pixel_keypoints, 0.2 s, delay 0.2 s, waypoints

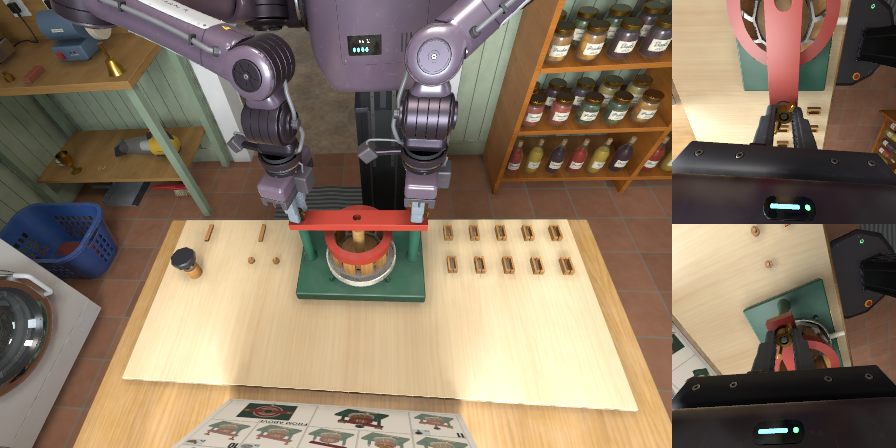R -73 -25 696, 11 60 79, 36 -77 53, 19. L 148 -25 666, 11 60 79, 17 -79 58, 19. Base. Camera 728, -11 -60 -79

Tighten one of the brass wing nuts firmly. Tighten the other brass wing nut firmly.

R447411500456480514466477486 L585405499584474486575480514 B500500500
